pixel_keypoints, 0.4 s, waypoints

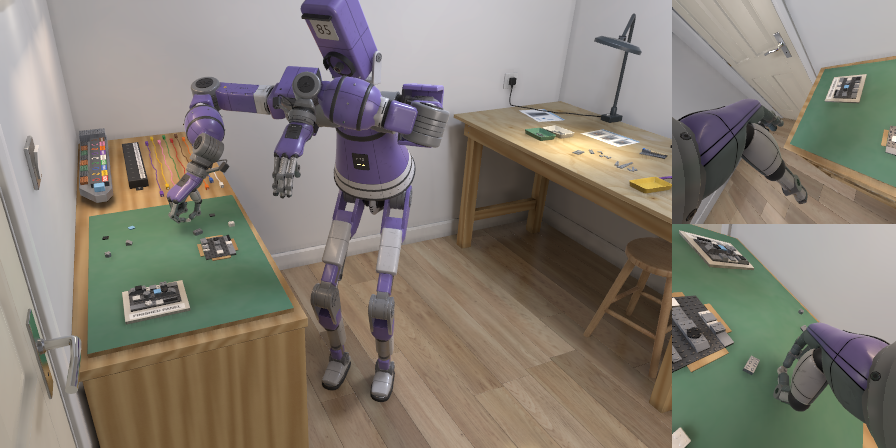R -431 -7 1622, 1 90 44, -74 31 -60, 3, tips 18 33 106, 18 59 107, 6 44 66, -10 41 59. L -113 -100 1328, 0 89 45, 31 -43 85, 96, tips 15 12 123, 21 -106 124, 4 -106 125, -13 -107 122. Base. Camera 766, 0 -89 -46

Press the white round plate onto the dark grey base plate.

R375456452382515450377517455t500501499i500498499m500500500r500500500 L449363500461423500442450500 B500500500
